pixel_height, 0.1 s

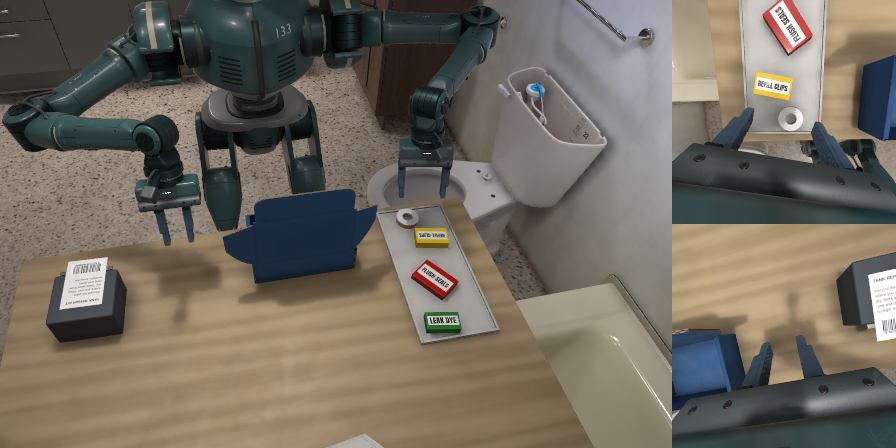R -278 781 634, 8 94 -34, -98 0 -21, 34. L 227 803 801, 6 97 -25, -100 7 2, 81. Base. Camera 924, 3 75 66, 100 -4 0

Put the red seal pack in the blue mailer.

L424200118508540492500 B500500500
